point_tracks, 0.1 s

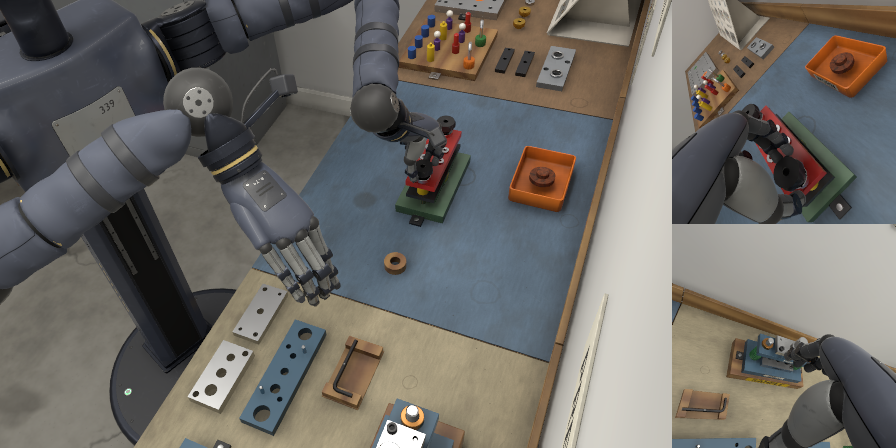R -47 41 779, 10 66 74, 68 50 -54, 96, tips 15 -12 123, 21 106 124, 4 106 125, -13 107 122, -28 104 102. L 157 -104 1148, 11 67 74, -63 62 -47, 39, tips 15 -20 124, 24 -74 125, 6 -73 126, -10 -40 66, -21 -39 60. Camera 915, -10 -66 -74
0: (280.8, 188.1, 0.690)
1: (267.3, 232.6, 0.810)
2: (328.6, 282.6, 0.748)
3: (0.015, -0.012, 0.123)
4: (0.021, 0.106, 0.124)
5: (0.004, 0.106, 0.125)
6: (-0.013, 0.107, 0.122)
7: (-0.028, 0.104, 0.102)
10: (421.4, 112.9, 1.059)
11: (412.4, 175.0, 1.134)
12: (431.0, 156.2, 1.161)
13: (0.015, -0.020, 0.124)
14: (0.024, -0.074, 0.125)
15: (0.006, -0.073, 0.126)
16: (-0.010, -0.040, 0.066)
17: (-0.021, -0.039, 0.060)

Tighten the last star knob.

0: (281.1, 187.9, 0.690)
1: (267.6, 232.4, 0.811)
2: (328.9, 282.3, 0.748)
10: (422.2, 113.4, 1.059)
11: (419.0, 175.2, 1.133)
12: (424.9, 156.4, 1.163)
13: (0.015, -0.024, 0.124)
14: (0.024, -0.071, 0.125)
15: (0.006, -0.068, 0.126)
